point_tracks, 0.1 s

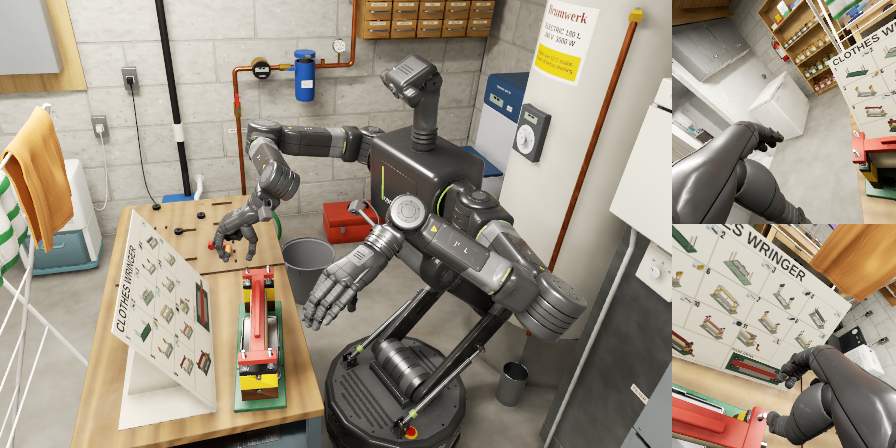R -236 76 1161, -3 85 52, -100 -3 -1, 38, tips 15 20 124, 23 73 125, 6 74 126, -10 40 66, -22 39 60. L -10 159 883, -29 91 31, 69 -3 72, 96, tips 15 12 123, 21 -106 124, 4 -106 125, -13 -107 122, -28 -104 102. Base. Camera 881, 3 -84 -54
0: (232.7, 211.3, 1.098)
1: (248.7, 254.9, 1.161)
2: (224.4, 254.1, 1.161)
3: (0.015, 0.020, 0.124)
4: (0.023, 0.073, 0.125)
5: (0.006, 0.074, 0.126)
6: (-0.010, 0.040, 0.066)
7: (-0.022, 0.039, 0.060)
10: (348.9, 251.7, 0.846)
11: (350.6, 305.5, 0.925)
12: (306.2, 315.6, 0.841)
13: (0.015, 0.012, 0.123)
14: (0.021, -0.106, 0.124)
15: (0.004, -0.106, 0.125)
16: (-0.013, -0.107, 0.122)
17: (-0.028, -0.104, 0.102)
base: (0.000, 0.000, 0.000)

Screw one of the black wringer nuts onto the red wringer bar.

0: (230.2, 207.5, 1.120)
1: (246.0, 250.6, 1.183)
2: (222.4, 249.5, 1.184)
5: (0.007, 0.074, 0.125)
7: (-0.021, 0.040, 0.059)
10: (349.2, 252.0, 0.846)
11: (350.9, 305.8, 0.924)
12: (306.4, 315.9, 0.840)
